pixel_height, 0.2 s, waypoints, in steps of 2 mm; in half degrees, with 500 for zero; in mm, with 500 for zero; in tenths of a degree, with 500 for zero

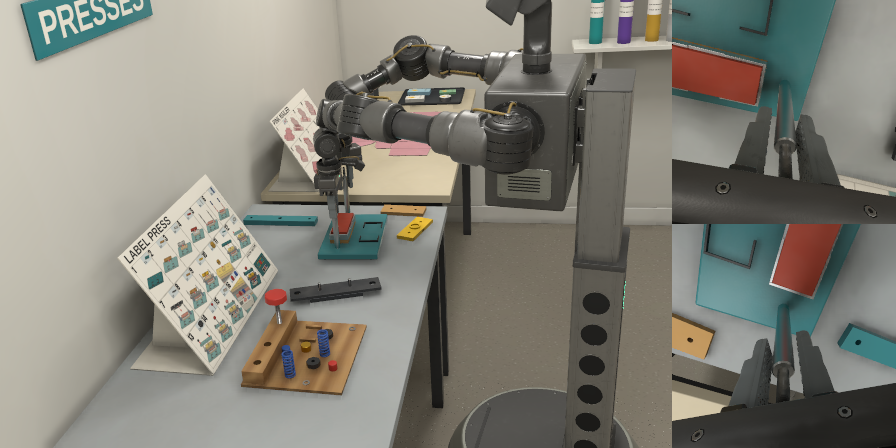R -51 838 2059, 0 100 0, -93 0 -37, 23. L -85 837 1863, 0 100 0, -17 0 -99, 23. Base. Camera 1759, -4 43 90, 100 9 0

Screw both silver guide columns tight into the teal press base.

R344184460501438500500 L333211461500439500500 B500500500
